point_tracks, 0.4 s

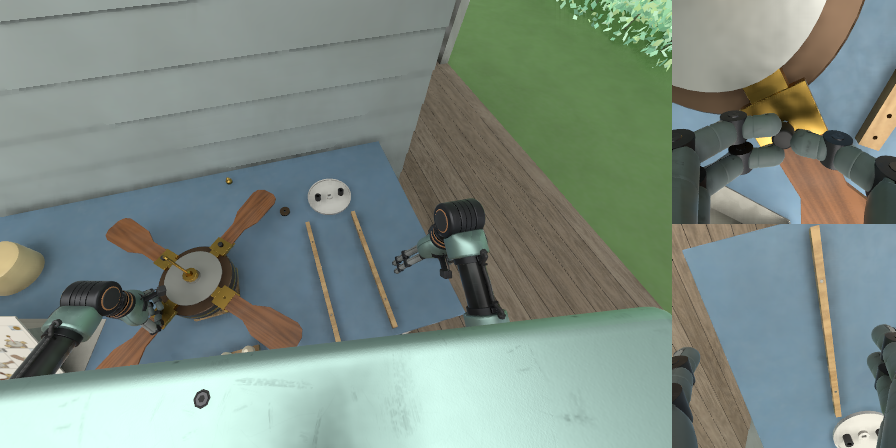R 237 106 714, 0 50 86, -99 9 -5, 126, tips 0 -75 146, 12 74 147, -12 74 147. L -497 251 740, -4 44 90, 51 78 -36, 5, tips 0 13 130, 12 -10 132, -12 -7 130. Base. Camera 917, 0 -50 -87
0: (437.5, 242.8, 0.610)
1: (448.8, 259.6, 0.718)
2: (396.1, 264.9, 0.710)
3: (0.000, -0.075, 0.146)
4: (0.012, 0.074, 0.147)
5: (-0.012, 0.074, 0.147)
10: (129.7, 305.8, 0.632)
11: (159.0, 316.4, 0.735)
12: (156.6, 308.5, 0.744)
13: (0.000, 0.013, 0.130)
14: (0.012, -0.010, 0.132)
15: (-0.012, -0.007, 0.130)
base: (0.000, 0.000, 0.000)

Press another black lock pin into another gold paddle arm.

0: (437.5, 243.0, 0.610)
1: (448.9, 259.7, 0.717)
2: (396.1, 265.1, 0.709)
10: (130.9, 305.4, 0.633)
11: (159.7, 315.4, 0.737)
12: (157.8, 309.0, 0.744)
13: (0.000, -0.006, 0.117)
14: (0.012, 0.010, 0.118)
15: (-0.012, 0.007, 0.121)
